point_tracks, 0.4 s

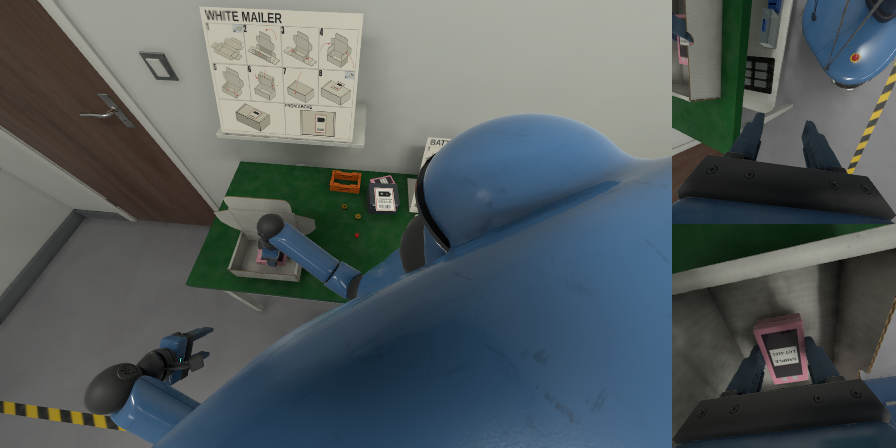R -226 116 822, -19 49 85, -9 86 -51, 55. L -366 329 622, 15 15 98, -9 99 -14, 54. Base. Camera 800, 0 -51 -86
0: (271.8, 241.0, 0.720)
1: (275.8, 245.4, 0.841)
2: (271.2, 264.5, 0.803)
10: (164.9, 361.0, 0.505)
11: (201.1, 355.8, 0.617)
12: (205.6, 327.7, 0.627)
base: (0.000, 0.000, 0.000)

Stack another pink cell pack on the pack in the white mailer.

0: (272.0, 241.5, 0.723)
1: (276.3, 244.3, 0.847)
2: (271.0, 266.3, 0.803)
10: (164.9, 361.0, 0.505)
11: (201.1, 355.9, 0.617)
12: (205.6, 327.7, 0.627)
